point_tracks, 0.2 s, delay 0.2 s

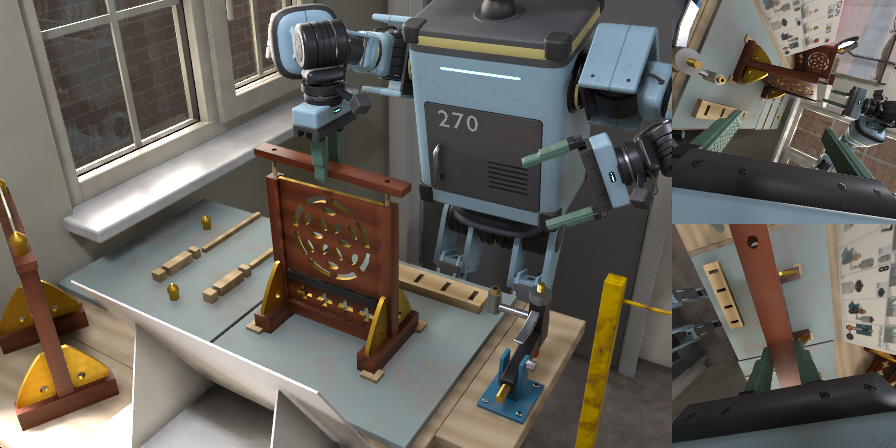R -13 -92 1142, 5 87 49, -57 43 -70, 29. L 333 -50 1105, -89 31 34, -43 -82 -37, 110. Base. Camera 824, -5 -87 -49
0: (323.3, 99.0, 1.083)
1: (335.8, 162.7, 1.159)
2: (318.7, 173.6, 1.125)
10: (617.6, 166.7, 1.064)
11: (528.0, 157.5, 1.081)
12: (553.9, 224.9, 1.130)
base: (0.000, 0.000, 0.000)

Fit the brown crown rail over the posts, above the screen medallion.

0: (322.2, 102.4, 1.087)
1: (331.3, 169.1, 1.151)
2: (324.4, 173.6, 1.137)
10: (617.6, 166.8, 1.064)
11: (527.9, 157.7, 1.081)
12: (553.9, 225.0, 1.130)
